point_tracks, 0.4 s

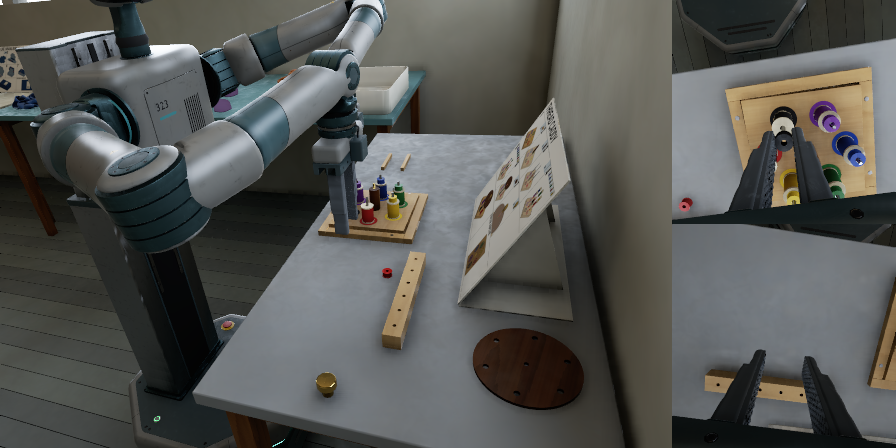R 19 -7 848, 10 86 50, 33 -51 80, 42. L 29 -109 1117, 10 86 50, 32 -50 80, 19. Base. Camera 583, -10 -86 -50
0: (339.4, 157.5, 0.788)
1: (340.1, 227.7, 0.823)
2: (350.7, 210.6, 0.873)
10: (342.4, 129.4, 1.057)
11: (349.6, 174.1, 1.132)
12: (344.6, 181.1, 1.101)
base: (0.000, 0.000, 0.000)

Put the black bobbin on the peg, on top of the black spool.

0: (339.5, 157.7, 0.787)
1: (340.3, 227.9, 0.823)
2: (350.9, 210.7, 0.873)
10: (342.3, 131.8, 1.061)
11: (349.1, 176.7, 1.135)
12: (344.8, 182.8, 1.107)
